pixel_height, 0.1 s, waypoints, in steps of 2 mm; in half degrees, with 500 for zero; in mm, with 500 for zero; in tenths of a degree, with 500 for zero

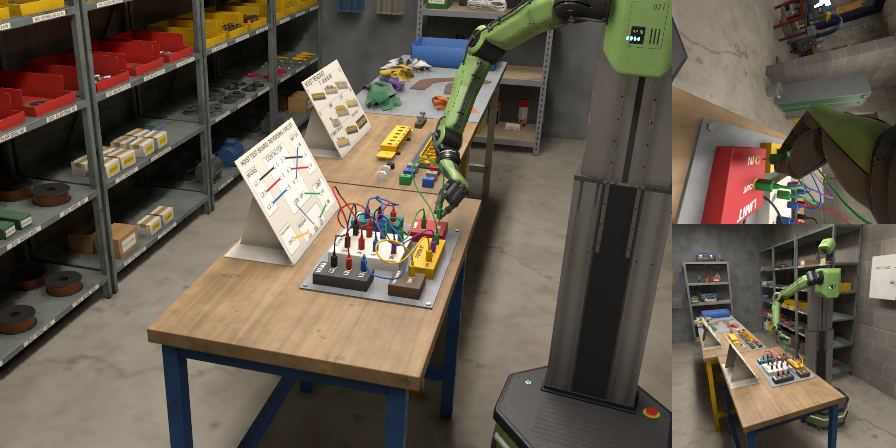R 294 788 1926, -50 74 -45, 60 -8 -80, 2, tips 14 34 125, 16 57 126, 7 45 63, -10 43 56. Base. Camera 1676, 0 40 92, 100 -1 0

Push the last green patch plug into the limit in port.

R441211442500501500498t502514496i502487496m500500500r500500500 B501500500
